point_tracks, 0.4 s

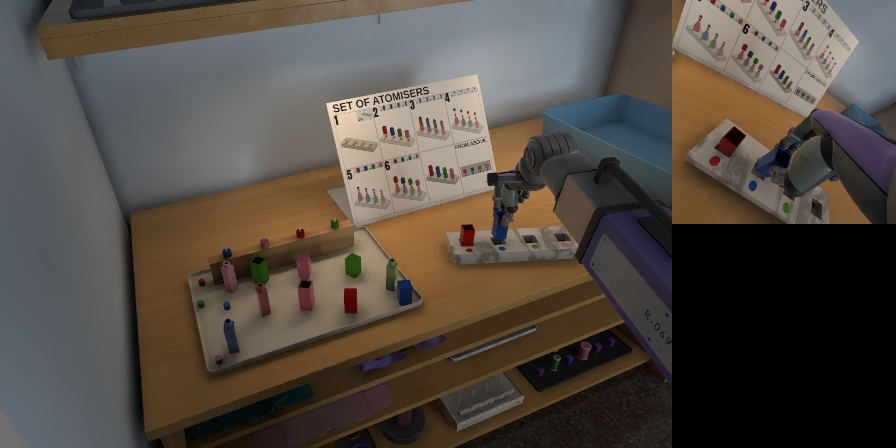R 352 -17 997, 5 82 57, -2 -57 82, 18, tips 15 29 122, 24 62 123, 6 63 123, -8 28 65, -17 31 56. Base. Camera 1466, -5 -82 -57
0: (510.9, 164.4, 0.928)
1: (504.4, 220.1, 0.981)
2: (498.8, 209.9, 1.012)
3: (0.015, 0.029, 0.122)
4: (0.024, 0.062, 0.123)
5: (0.006, 0.063, 0.123)
6: (-0.008, 0.028, 0.065)
7: (-0.017, 0.031, 0.056)
base: (0.000, 0.000, 0.000)

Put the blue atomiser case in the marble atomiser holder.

0: (511.0, 168.0, 0.933)
1: (502.9, 221.3, 0.992)
2: (499.8, 215.0, 1.011)
3: (0.018, 0.054, 0.112)
4: (0.022, 0.049, 0.119)
5: (0.005, 0.051, 0.118)
6: (-0.008, 0.029, 0.063)
7: (-0.017, 0.031, 0.057)
